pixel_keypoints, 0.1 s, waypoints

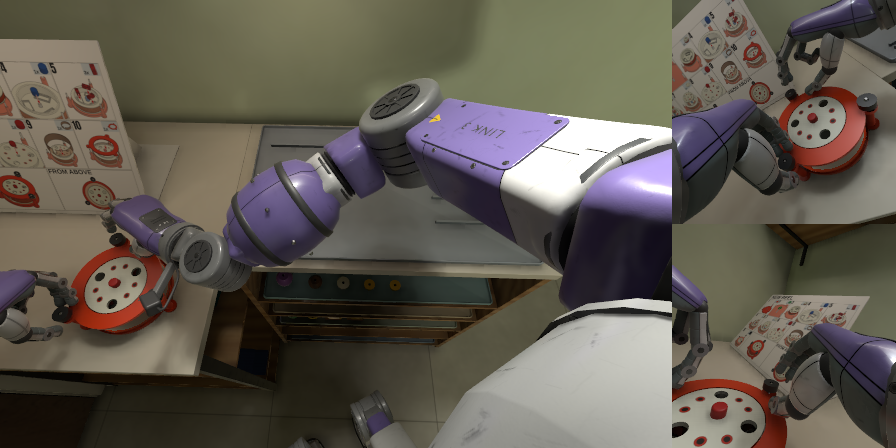R -346 22 519, -66 26 70, -52 -84 -17, 30, tips 15 24 124, 24 70 126, 7 70 125, -10 40 66. L -408 133 461, 1 50 87, 11 86 -50, 28, tips 15 -25 124, 24 -68 125, 7 -68 125, -10 -41 66. Base. Head -29 60. Camera 534, 0 -51 -86

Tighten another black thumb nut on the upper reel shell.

R311491512307545513282495508t495485501i501499500m500499500r500500500 L147591501232649508216615493t500500500i500499500m500500500r500500500 B500500500 E497496
